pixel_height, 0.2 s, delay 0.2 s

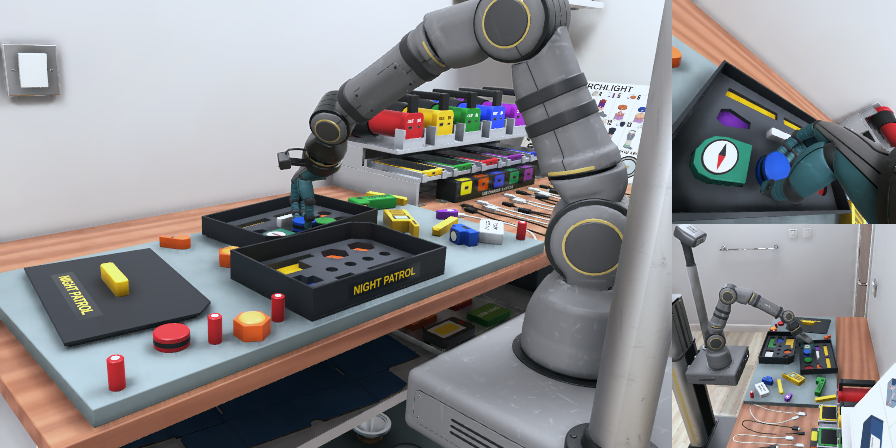R -46 299 1017, 0 100 0, -34 0 94, 34, tips 13 14 105, 18 61 105, 3 61 105. Base. Camera 360, 1 29 96, 100 -4 0

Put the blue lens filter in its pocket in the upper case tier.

R303219060501501501485t501514497i500491499m500495499 B500500500
